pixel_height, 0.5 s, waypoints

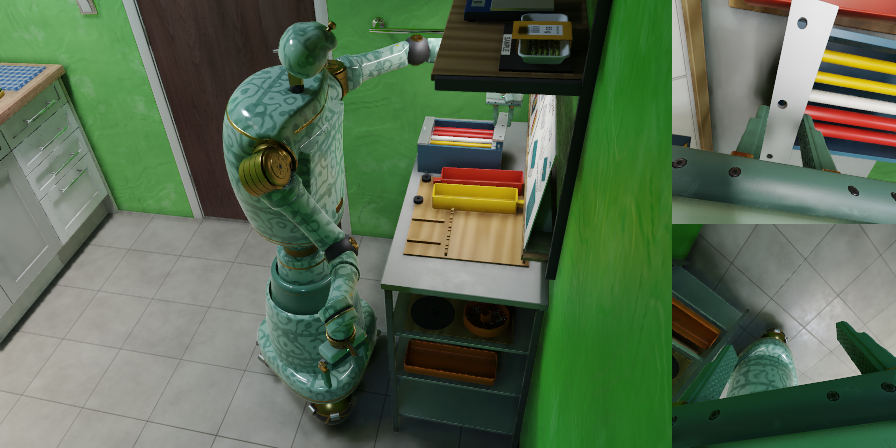R -97 1258 899, 0 100 0, -76 0 -65, 110. L 446 1087 1714, 0 100 -1, -95 0 33, 33. Base. Camera 1255, -6 65 76, 100 10 0

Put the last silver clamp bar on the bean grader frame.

R345368000 L503121165501494499492 B500500500
